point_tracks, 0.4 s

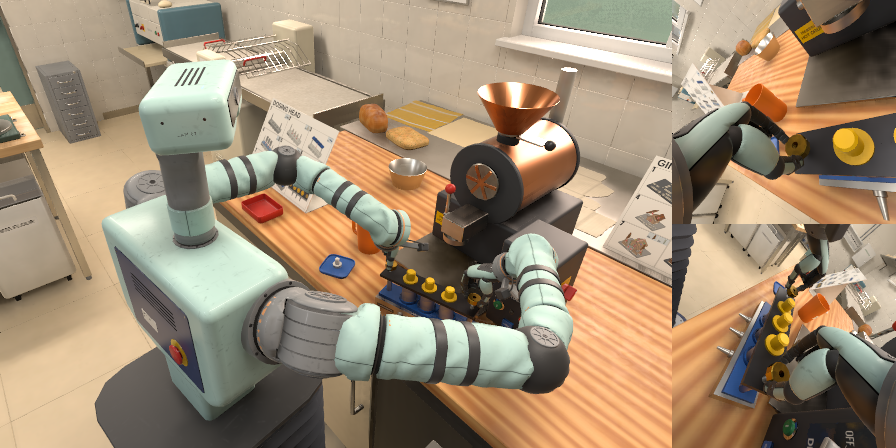R 313 169 1034, 1 82 57, -60 -45 66, 13, tips 13 21 104, 13 57 105, 5 37 53. L 133 97 1146, 1 82 57, -5 57 -82, 11, tips 14 -23 104, 12 -56 105, 5 -38 53. Base. Camera 870, -1 -82 -57
0: (481.9, 256.3, 0.965)
1: (478.8, 301.6, 1.023)
2: (467.0, 293.4, 1.045)
3: (0.013, 0.021, 0.104)
4: (0.013, 0.057, 0.105)
5: (0.005, 0.037, 0.053)
10: (390.6, 222.3, 1.078)
11: (388.0, 265.6, 1.133)
12: (387.4, 257.8, 1.158)
13: (0.014, -0.023, 0.104)
14: (0.012, -0.056, 0.105)
15: (0.005, -0.038, 0.053)
base: (0.000, 0.000, 0.000)

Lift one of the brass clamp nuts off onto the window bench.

0: (482.0, 257.9, 0.967)
1: (476.3, 301.4, 1.029)
2: (469.3, 296.4, 1.042)
3: (0.014, 0.039, 0.099)
4: (0.015, 0.040, 0.100)
5: (0.006, 0.037, 0.053)
10: (391.1, 223.5, 1.080)
11: (388.3, 265.3, 1.139)
12: (387.9, 260.2, 1.156)
13: (0.020, -0.039, 0.099)
14: (0.015, -0.042, 0.101)
15: (0.005, -0.037, 0.053)
